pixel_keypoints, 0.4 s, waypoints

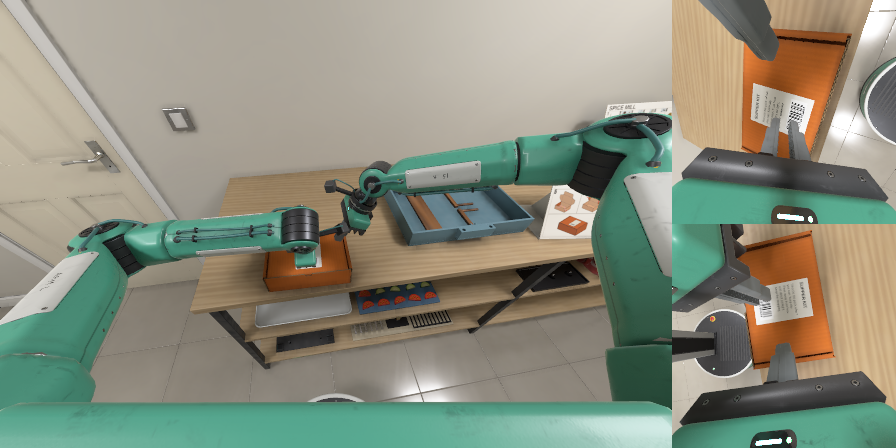R 9 35 645, -42 67 62, -12 -71 69, 0. L -82 80 633, -6 33 94, 10 94 -32, 14. Base. Head 0 46. Camera 1495, 0 -70 -72

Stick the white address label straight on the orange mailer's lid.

R531473479512531459508507503 L455523478462559471460521492 B500500500
